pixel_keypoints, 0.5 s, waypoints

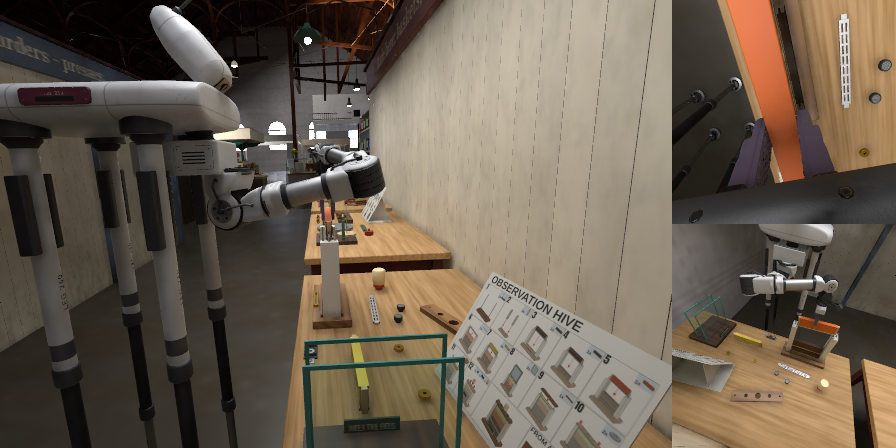R -28 -27 1230, 4 96 26, 100 -5 4, 23. Base. Camera 560, -3 -98 -19

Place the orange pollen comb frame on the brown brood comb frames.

R490442499488492499494492498 B500500500
